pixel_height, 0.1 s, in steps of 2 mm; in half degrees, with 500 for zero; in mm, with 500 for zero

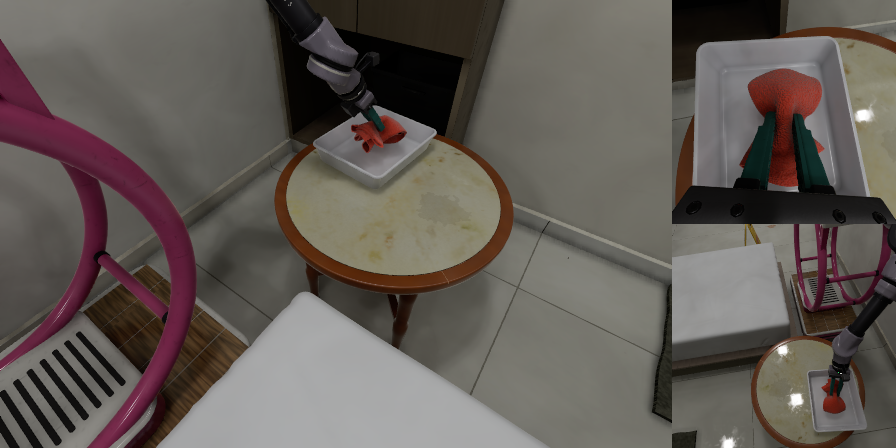R 97 492 808, 45 82 35, 61 0 -79, 19. Camera 1065, -1 73 68, 100 2 0

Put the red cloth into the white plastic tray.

R373135267500499500491
